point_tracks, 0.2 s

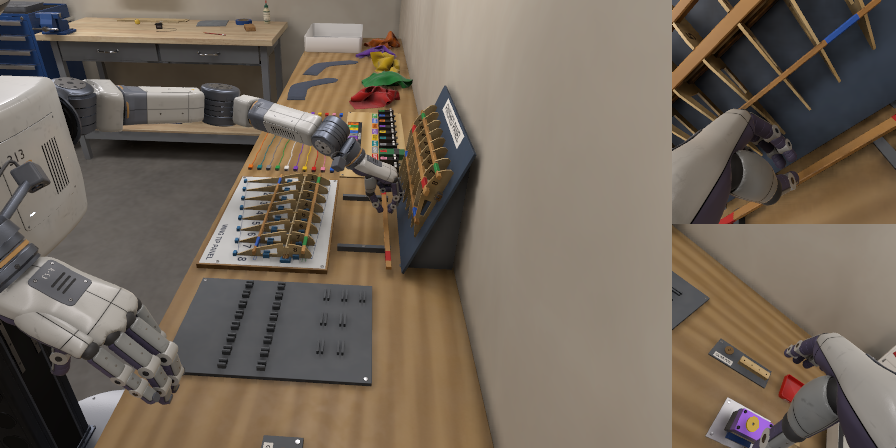R -221 145 481, -1 85 53, 100 4 -6, 96, tips 15 -12 123, 21 106 124, 4 106 125, -13 107 122, -28 104 102. L 121 -41 1171, 16 84 52, -99 11 13, 9, tips 15 -35 125, 24 -59 125, 6 -59 125, -10 -41 66, -21 -40 59. Base. Camera 646, 1 -84 -54
0: (82.9, 273.2, 0.417)
1: (60.1, 363.9, 0.485)
2: (171.9, 371.0, 0.478)
3: (0.015, -0.012, 0.123)
4: (0.021, 0.106, 0.124)
5: (0.004, 0.106, 0.125)
6: (-0.013, 0.107, 0.122)
7: (-0.028, 0.104, 0.102)
10: (378.8, 161.7, 1.109)
11: (378.4, 206.8, 1.173)
12: (390.3, 205.4, 1.169)
13: (0.015, -0.035, 0.125)
14: (0.024, -0.059, 0.125)
15: (0.006, -0.059, 0.125)
16: (-0.010, -0.041, 0.066)
17: (-0.021, -0.040, 0.059)
base: (0.000, 0.000, 0.000)

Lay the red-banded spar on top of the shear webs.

0: (82.4, 273.2, 0.417)
1: (59.7, 363.9, 0.484)
2: (171.5, 371.0, 0.478)
10: (378.9, 162.5, 1.110)
11: (378.1, 207.5, 1.175)
12: (390.7, 206.0, 1.171)
13: (0.015, -0.033, 0.125)
14: (0.023, -0.060, 0.125)
15: (0.006, -0.061, 0.125)
